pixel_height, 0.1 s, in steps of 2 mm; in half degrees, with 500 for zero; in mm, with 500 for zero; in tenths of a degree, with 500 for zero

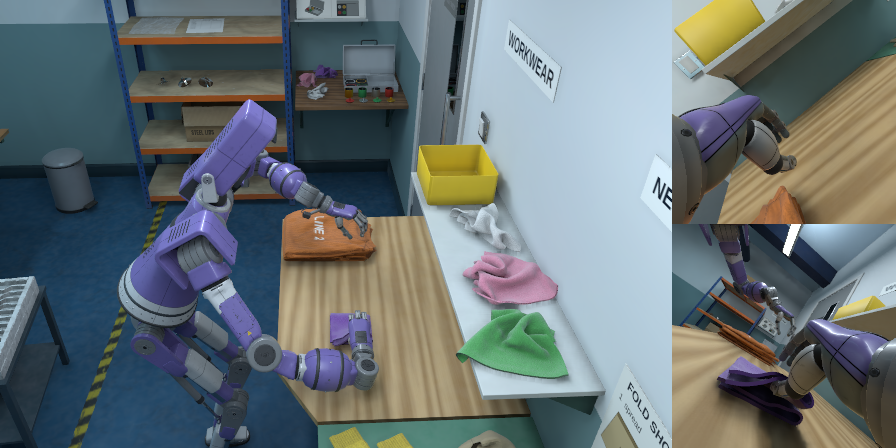R 64 1302 1349, -4 60 80, -3 -80 60, 35, tips 15 22 124, 21 72 125, 4 72 125, -13 72 121. L 77 1184 1693, 41 91 -8, -89 42 18, 31, tips 15 -24 124, 21 -70 125, 4 -69 125, -13 -70 122. Base. Camera 2141, 0 56 83, 100 -1 0

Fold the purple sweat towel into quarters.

R353328418500500500490t500505500i500495500m500495500r500495500 L355233478500500500499t500501500i500500500m500500500r500501500
